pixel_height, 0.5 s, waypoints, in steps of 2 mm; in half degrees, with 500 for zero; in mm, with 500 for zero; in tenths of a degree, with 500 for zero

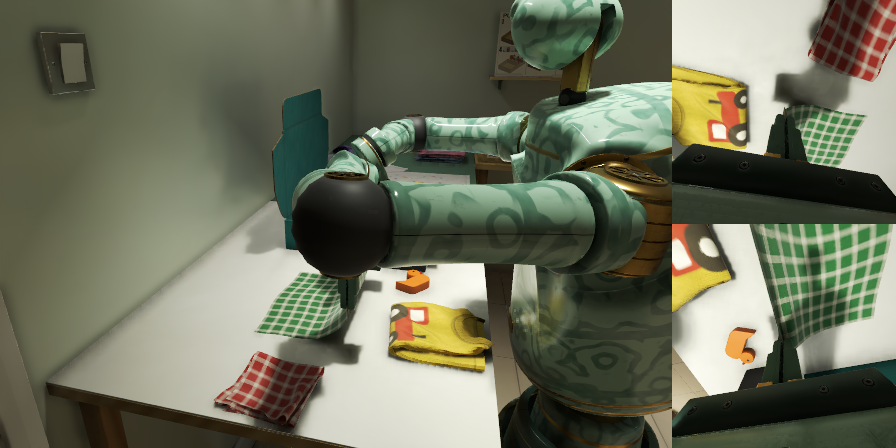R 74 400 872, 1 100 1, -97 0 25, 2. L 20 398 663, 1 100 1, -97 0 26, 2. Base. Camera 1266, 0 37 93, 100 0 0

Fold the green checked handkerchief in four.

R389242442500500500501 L370293443499501498498 B500500500
